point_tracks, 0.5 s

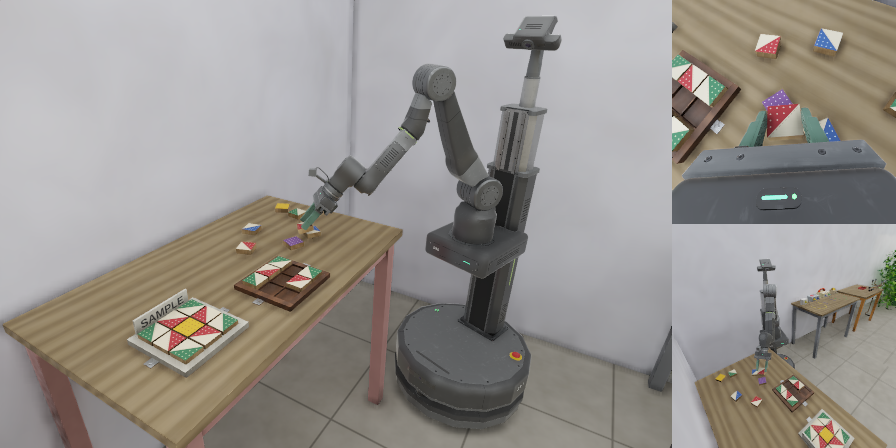R -101 -6 1378, -65 73 23, -12 -40 91, 49. Base. Camera 666, 1 -90 -43
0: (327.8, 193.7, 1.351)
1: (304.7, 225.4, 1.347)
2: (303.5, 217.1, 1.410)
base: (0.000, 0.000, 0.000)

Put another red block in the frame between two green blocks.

0: (325.3, 207.6, 1.254)
1: (298.0, 236.7, 1.282)
2: (302.3, 227.3, 1.333)
